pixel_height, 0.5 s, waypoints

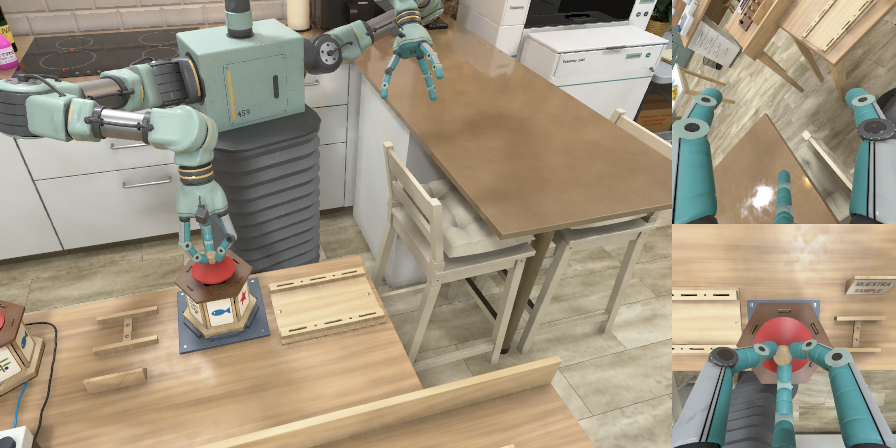R -228 636 691, 7 96 -27, -96 14 23, 14, tips 0 -16 145, 12 7 144, -13 8 144. L 207 471 1110, 14 71 -69, -98 18 -2, 142, tips 0 82 147, 71 -41 147, -71 -41 147. Camera 808, 1 63 78, 100 -2 0

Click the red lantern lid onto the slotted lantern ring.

R209254169500499499499t500523487i471483477m529483478 L418087337500500500500
